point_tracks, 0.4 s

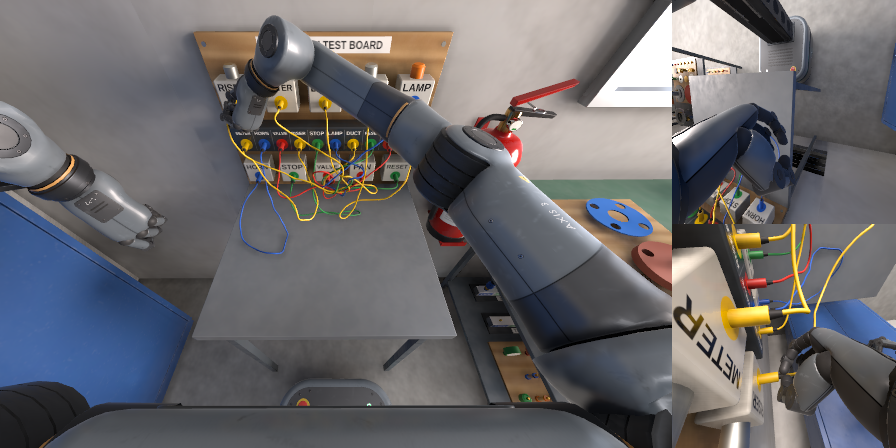R -249 -269 526, -81 -33 48, -14 91 40, 0, tips 15 39 108, 24 53 109, 6 45 64, -13 42 57. L -372 -4 430, -30 0 95, -63 -75 -20, 7, tips 17 -30 107, 25 -62 109, 6 -44 75, -13 -40 67. Base. Head 0 50. Camera 1281, 0 -65 -76
0: (262.7, 113.7, 0.468)
1: (228.8, 103.7, 0.522)
2: (229.2, 113.2, 0.530)
3: (0.015, 0.039, 0.108)
4: (0.024, 0.053, 0.109)
5: (0.006, 0.045, 0.064)
6: (-0.013, 0.042, 0.057)
10: (97.0, 220.5, 0.316)
11: (135.6, 215.9, 0.427)
12: (146.7, 226.2, 0.433)
13: (0.017, -0.030, 0.107)
14: (0.025, -0.062, 0.109)
15: (0.006, -0.044, 0.075)
16: (-0.013, -0.040, 0.067)
base: (0.000, 0.000, 0.000)
head: (-0.001, 0.869)

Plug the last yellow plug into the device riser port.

0: (263.8, 113.8, 0.469)
1: (229.8, 103.6, 0.522)
2: (230.2, 113.1, 0.530)
3: (0.020, 0.053, 0.100)
4: (0.023, 0.037, 0.099)
10: (98.2, 220.0, 0.317)
11: (136.2, 215.5, 0.429)
12: (147.5, 226.0, 0.434)
15: (0.006, -0.043, 0.074)
